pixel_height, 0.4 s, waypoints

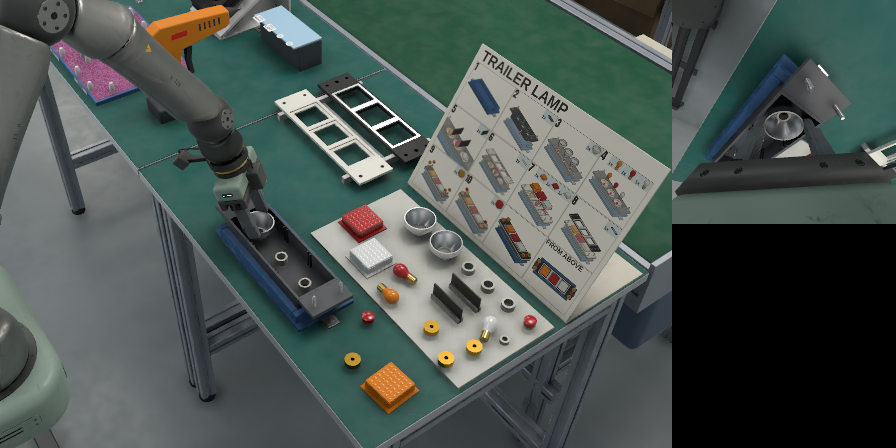R -131 1031 1053, 29 96 -4, 15 0 99, 56. Base. Camera 1089, 1 70 71, 100 -1 0

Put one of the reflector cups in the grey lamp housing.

R256220053500500500497 B500500500
